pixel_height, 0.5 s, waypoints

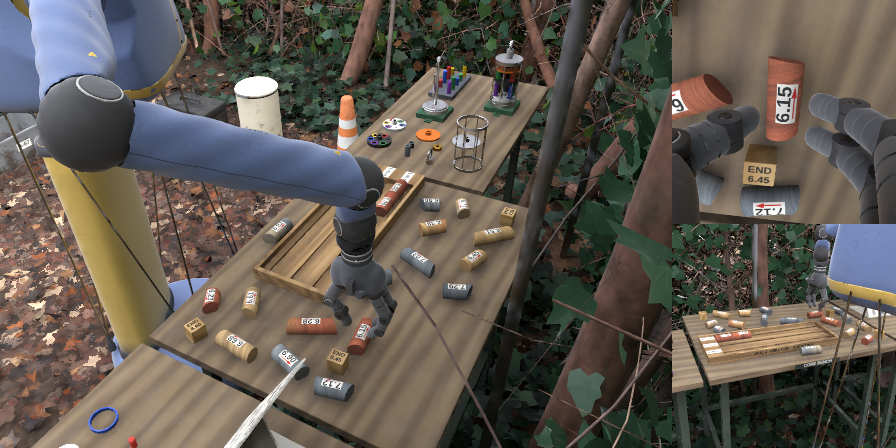R 18 888 820, 3 100 -1, 93 -3 -37, 39, tips 0 -32 176, 15 30 178, -15 30 178. Base. Camera 953, -2 61 79, 100 4 0

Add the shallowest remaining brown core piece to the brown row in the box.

R360334030503500508499t500501500i500500500m500500500 B500500499
